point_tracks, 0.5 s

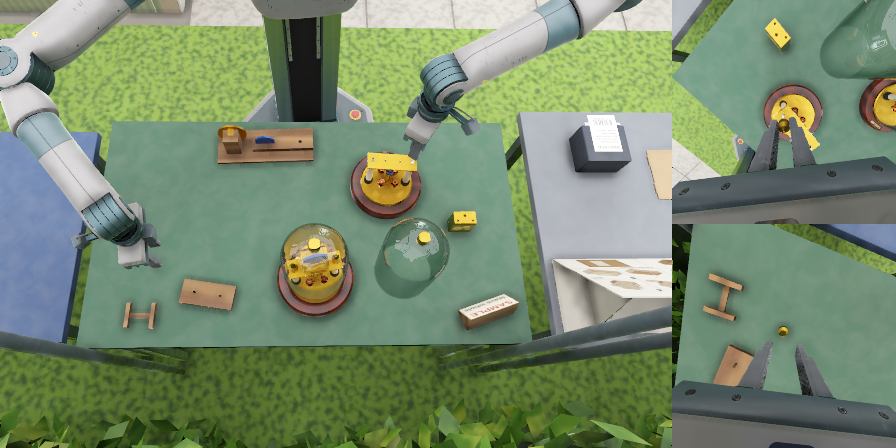R -433 71 1148, -2 32 95, -20 -93 31, 40. L 186 -170 1103, -3 34 94, -55 78 -30, 18. Base. Camera 1189, 3 -34 -94
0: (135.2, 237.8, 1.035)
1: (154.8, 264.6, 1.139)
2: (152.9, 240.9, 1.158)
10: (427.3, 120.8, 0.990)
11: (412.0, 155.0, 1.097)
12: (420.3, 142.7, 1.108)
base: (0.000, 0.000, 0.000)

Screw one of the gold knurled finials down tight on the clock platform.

0: (128.7, 243.2, 1.046)
1: (148.5, 269.7, 1.149)
2: (146.6, 246.2, 1.168)
10: (427.3, 120.7, 0.990)
11: (414.0, 152.1, 1.099)
12: (418.4, 145.5, 1.106)
